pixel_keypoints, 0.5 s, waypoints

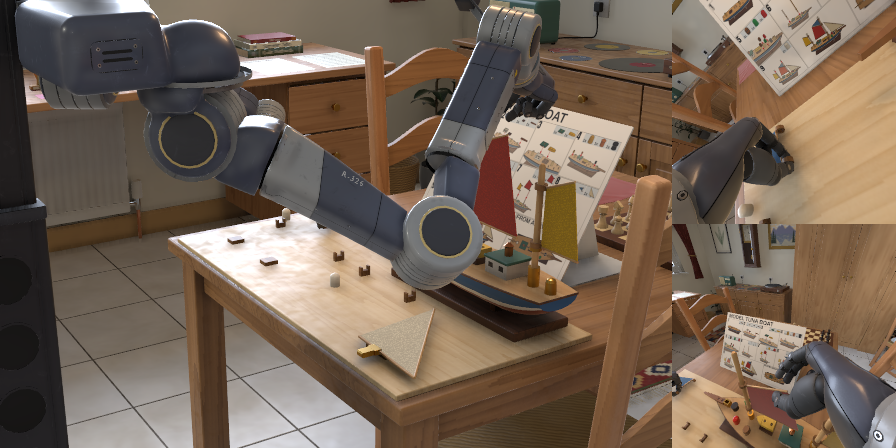R 244 -165 1472, -27 57 77, 80 -31 52, 18, tips 15 30 124, 23 63 125, 6 63 125, -10 40 66, -21 39 60. L -23 -6 1940, 0 94 33, -85 17 -49, 0, tips 15 -40 125, 16 -54 126, 6 -44 66, -10 -41 59, -21 -41 53. Base. Camera 651, -1 -95 -32

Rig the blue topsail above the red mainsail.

R671225512626313509640295514t500499500i500501500m500500500r500500500l500500500 L485367485483459484493457483t501493498i501507498m500500500r500500500l500500500 B500500500
